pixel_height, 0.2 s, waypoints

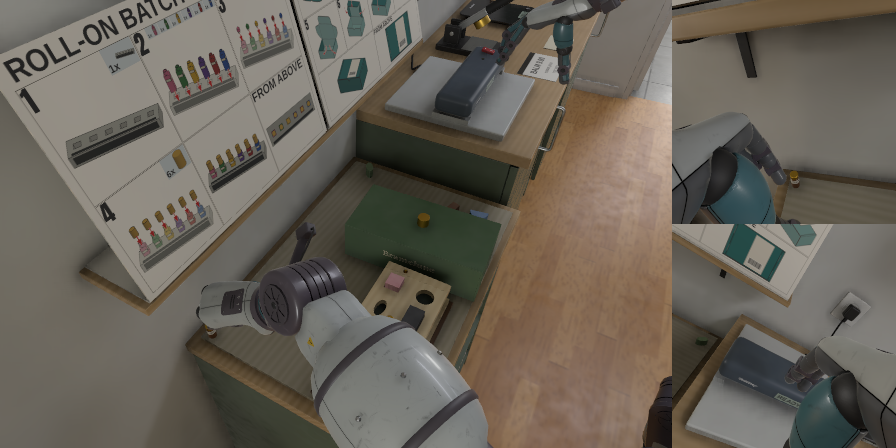R 426 499 989, -3 100 2, -78 -4 63, 119, tips 21 -14 152, 30 130 154, 6 130 155. L -168 662 453, -1 92 38, 100 1 0, 27, tips 21 -25 153, 22 -91 154, 9 -54 93. Camera 783, -1 70 71, 100 2 0

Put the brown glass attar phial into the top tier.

R532066283500500500500t500500500i500500500m500500500 L219314099509488502499t500500500i500500500m500500500
